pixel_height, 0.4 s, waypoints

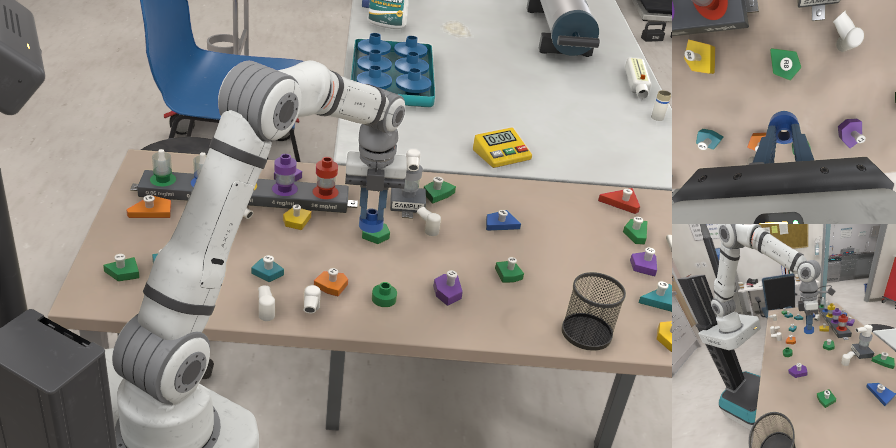R 123 983 1427, 0 100 0, 100 0 -7, 21. Base. Camera 1109, 3 58 81, 100 -5 0

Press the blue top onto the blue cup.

R308180140500500500488 B500500500
